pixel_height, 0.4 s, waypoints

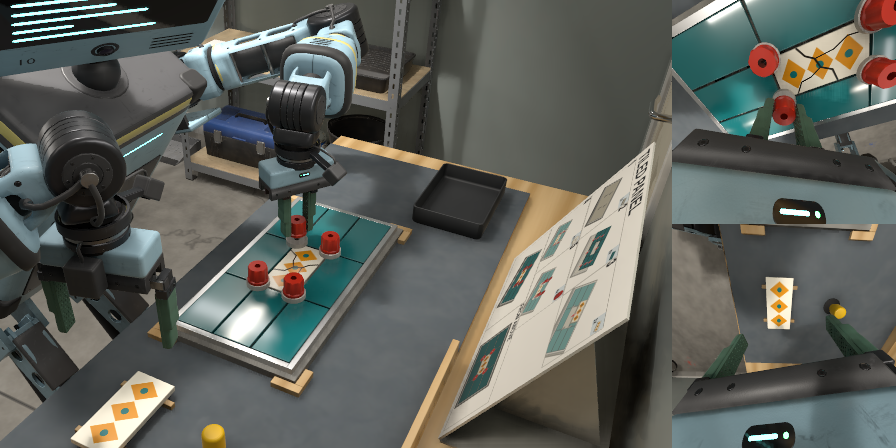R -221 499 534, 1 100 0, 98 -1 -18, 110. L -41 596 889, 0 100 0, -86 0 -50, 29. Base. Camera 666, 2 55 83, 100 -4 0

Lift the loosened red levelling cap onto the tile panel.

R116326167 L296222074500389499471 B500500500
